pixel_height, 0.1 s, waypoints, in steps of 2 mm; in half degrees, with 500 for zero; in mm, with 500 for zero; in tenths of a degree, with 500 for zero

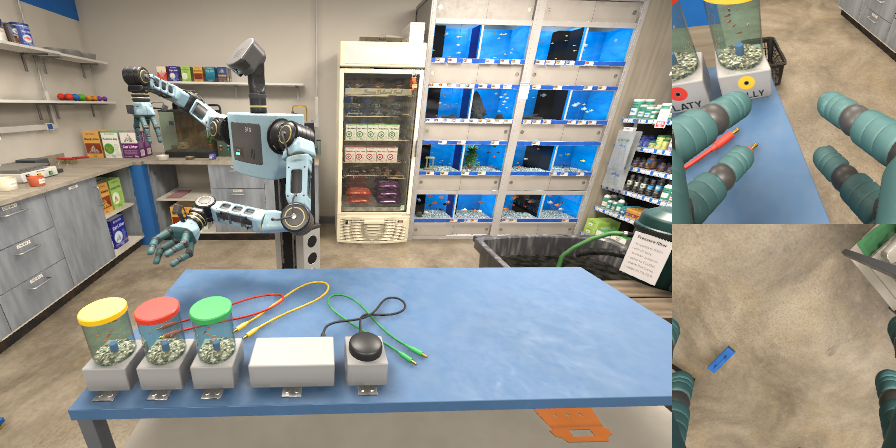R -735 130 1267, 0 100 0, 73 0 -68, 112, tips 19 -66 131, 19 66 131, -19 66 131, -19 -66 131. L -466 392 767, -23 33 -92, -97 0 24, 36, tips 19 26 131, 19 -26 131, -19 -27 131, -19 26 131. Base. Camera 1411, 0 35 94, 100 -1 0

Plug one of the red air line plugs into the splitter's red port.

R148137641500500500500t500500500i500500500m500500500r500500500 L168277497500532500500t500500500i500500500m500500500r500500500 B500499500
